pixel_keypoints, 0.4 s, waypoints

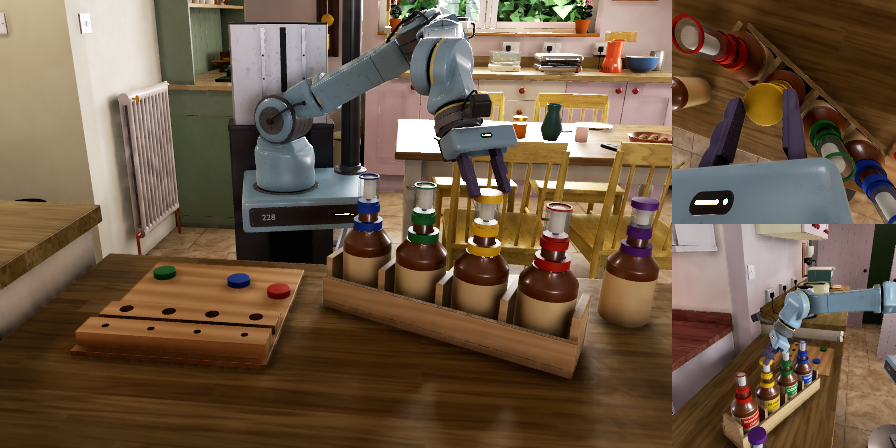R 198 -50 800, 21 95 -24, -94 13 -32, 39. Base. Camera 464, 1 -94 -35

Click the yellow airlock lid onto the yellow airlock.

R619326495660439501616445494 B500500500
